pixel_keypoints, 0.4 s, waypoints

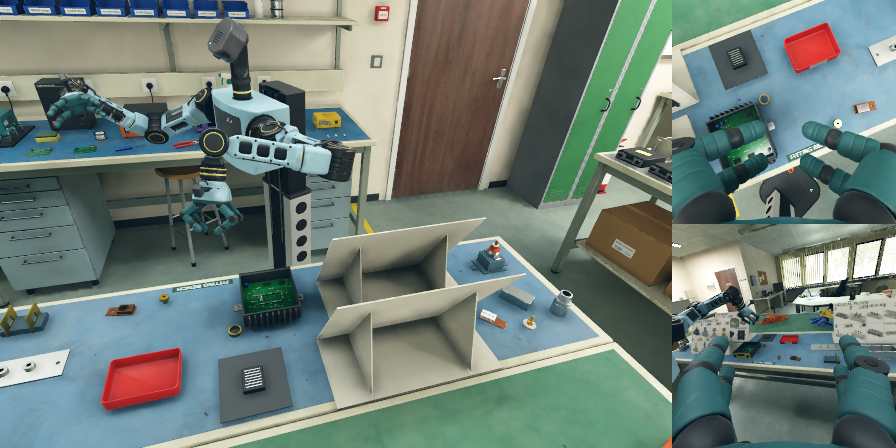R -802 -342 1178, 51 54 -67, -86 36 -37, 112, tips 19 -66 131, 19 66 131, -19 66 131, -19 -66 131. L -302 28 918, -9 99 14, -99 -10 8, 30, tips 19 23 109, 19 -23 109, -19 -23 109, -19 24 110. Base. Camera 781, 4 -84 -55

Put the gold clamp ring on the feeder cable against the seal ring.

R241316500266327500219343500 L377442500365514500385517500t500500500i500500500m500500500r500500500 B509497500
